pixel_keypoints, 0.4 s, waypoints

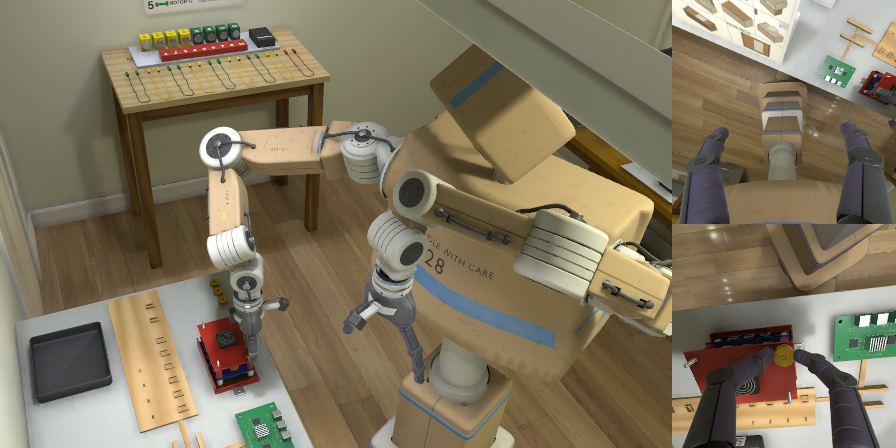R -189 278 1526, -5 78 63, 26 62 -74, 20, tips 0 -19 146, 0 18 146. L 76 207 1129, -5 78 62, -75 -44 50, 126, tips 0 75 146, 0 -74 147. Base. Camera 2095, 5 -78 -62

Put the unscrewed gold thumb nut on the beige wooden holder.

R412630499408684492419689507t500510496i500483494 L553609500512653500581724500
